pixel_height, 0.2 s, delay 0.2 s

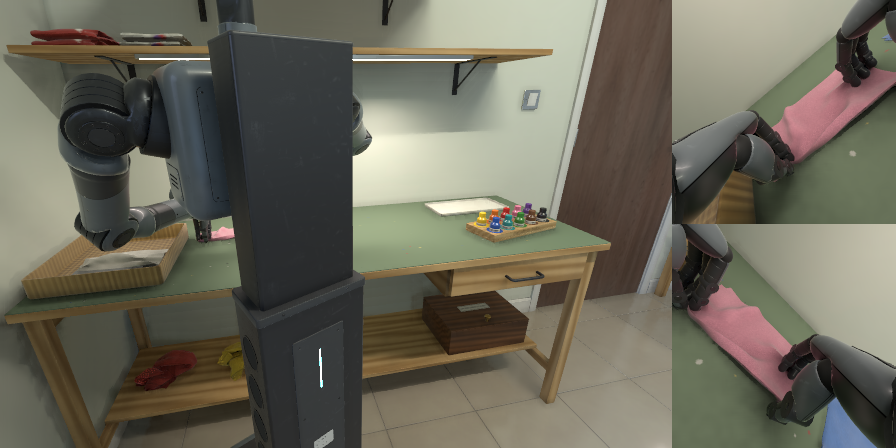R -311 472 1173, 1 100 0, -39 0 92, 46, tips 17 15 124, 26 78 125, 6 77 124, -15 78 121. L -485 471 1121, 1 100 1, 18 1 -98, 0, tips 16 -39 124, 24 -52 125, 6 -51 125, -13 -48 121. Base. Camera 489, -1 36 93, 100 2 0

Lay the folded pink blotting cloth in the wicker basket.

R256231015499500500499t500503500i500499500m500500501r500497500 L206237015500500500500t505467484i498519491m500510495r500500500 B500500500
